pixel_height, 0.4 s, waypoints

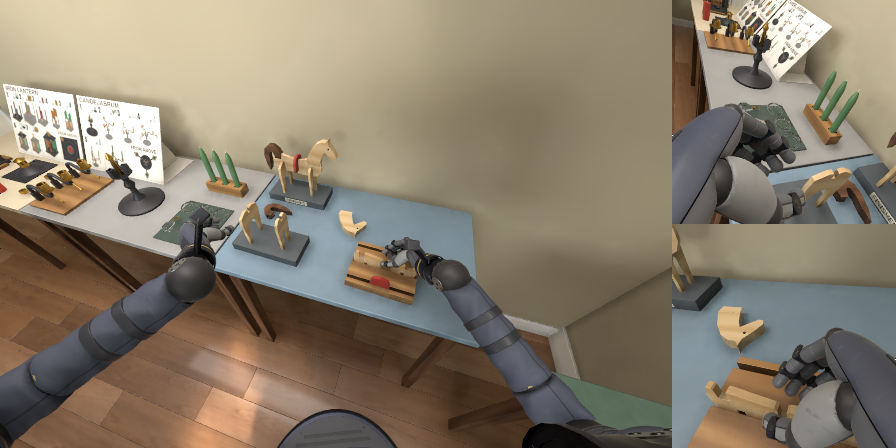R 144 607 422, -62 76 22, 33 0 94, 24, tips 15 27 124, 21 66 126, 4 66 126, -12 67 122, -28 69 109. L -278 462 413, 27 55 79, 93 5 -36, 24, tips 15 -27 124, 21 -67 125, 4 -66 125, -12 -67 122, -27 -69 110. Base. Camera 691, 0 74 67, 100 0 0

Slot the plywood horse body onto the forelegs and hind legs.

R379259064500500499499t500500501i500500500m500500500r500500500l500501500 L220225229500500500501t500500500i500500500m499499499r500499500l500500500
